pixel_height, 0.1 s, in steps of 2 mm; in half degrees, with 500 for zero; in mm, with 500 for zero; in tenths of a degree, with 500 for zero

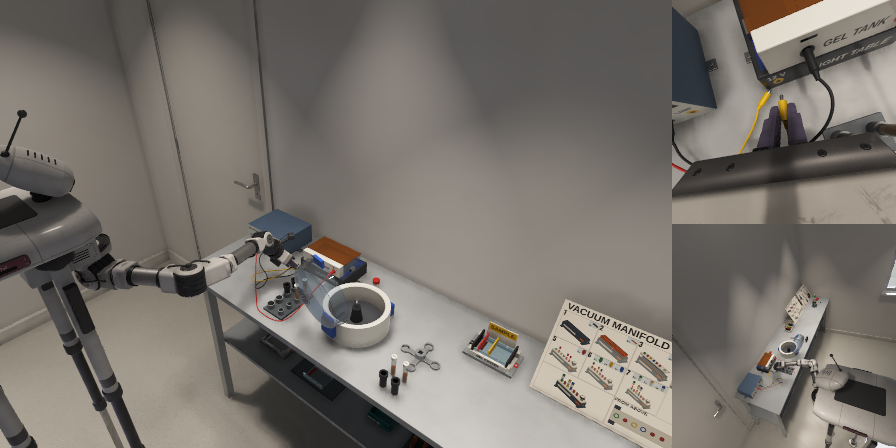R -185 1109 1493, 45 81 39, 67 -1 -75, 11. Base. Camera 1177, 0 52 85, 100 1 0

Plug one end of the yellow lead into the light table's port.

R294264032499486500489 B500500500
